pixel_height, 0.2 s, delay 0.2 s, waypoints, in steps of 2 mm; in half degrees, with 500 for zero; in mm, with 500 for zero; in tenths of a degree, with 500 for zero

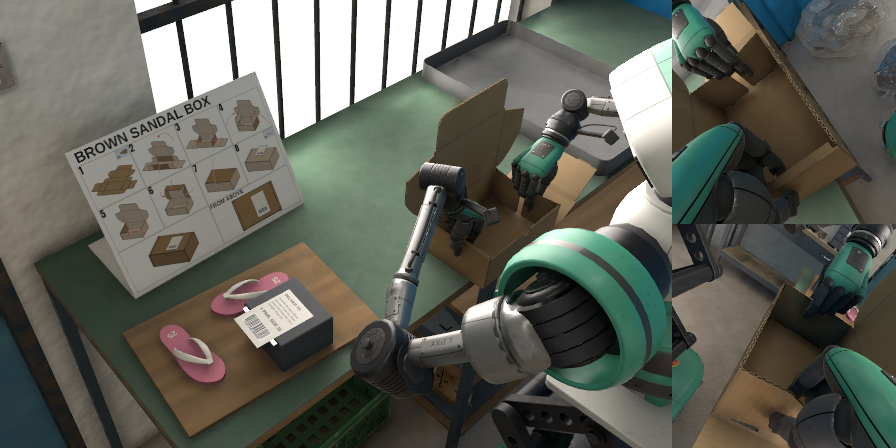R 418 1002 1123, -7 98 -20, -75 -19 -63, 0, tips 16 43 123, 17 54 125, 6 45 63, -10 43 56, -22 42 50. L 246 984 971, -12 99 -10, -72 -16 -68, 0, tips 16 -40 122, 16 -63 124, 6 -43 69, -10 -40 61, -21 -39 56. Base. Camera 1867, 0 69 73, 100 -1 0

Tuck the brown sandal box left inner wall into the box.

R530204432500501500500t507529484i507468481m500500500r500500499l500500500 L458249442t503473487i505528488m500500498r500500498l501499498 B500501501
